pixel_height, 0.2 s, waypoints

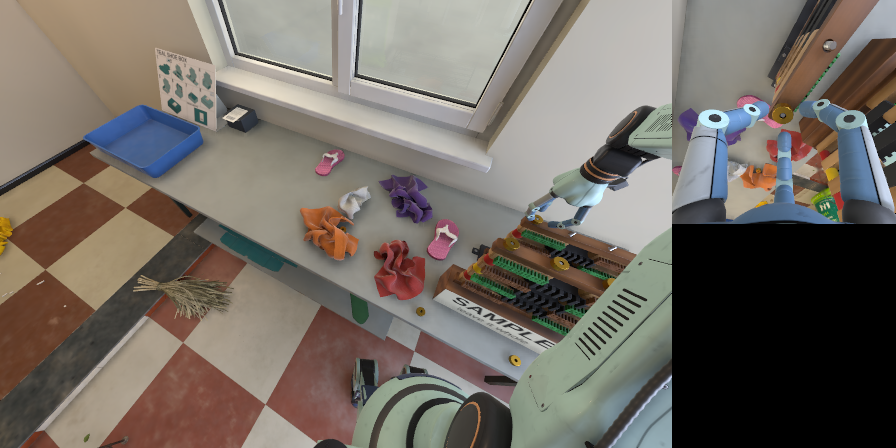R 555 510 359, 0 100 -1, -45 -1 -89, 41, tips 0 -28 146, 25 14 147, -24 15 146. Base. Camera 774, 0 84 55, 100 0 0

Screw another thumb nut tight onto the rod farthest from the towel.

R556208310500500500504t500498500i502501500m498501500
